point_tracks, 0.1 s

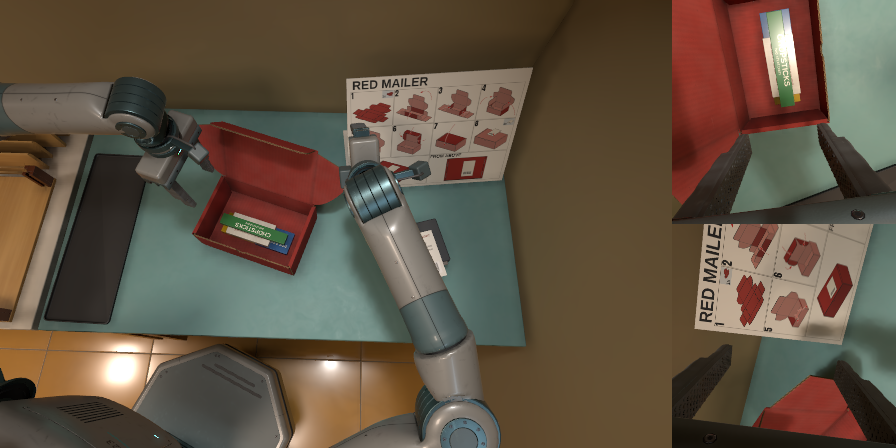R 47 -136 796, -3 -37 93, 10 93 37, 115. L -289 -84 812, 1 33 94, -34 89 -31, 74. Base. Camera 1759, 0 -35 -94
0: (363.5, 171.1, 0.685)
1: (355.4, 123.6, 0.772)
2: (360.4, 188.3, 0.821)
10: (173.9, 154.6, 0.699)
11: (187.0, 202.8, 0.797)
12: (207.0, 164.2, 0.826)
base: (0.000, 0.000, 0.000)

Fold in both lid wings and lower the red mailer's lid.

0: (358.7, 167.6, 0.703)
1: (351.7, 121.6, 0.790)
2: (356.4, 185.0, 0.839)
10: (146.5, 130.8, 0.688)
11: (166.3, 179.2, 0.797)
12: (191.6, 133.0, 0.813)
